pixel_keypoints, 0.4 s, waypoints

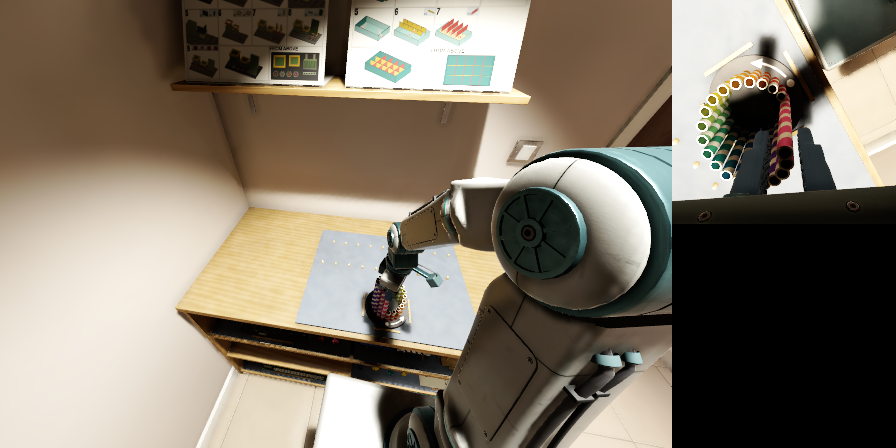R 158 197 641, 1 75 67, -58 54 -60, 22. Base. Camera 1549, 0 -75 -66

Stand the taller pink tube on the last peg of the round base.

R580541449575571471565598440 B500500500
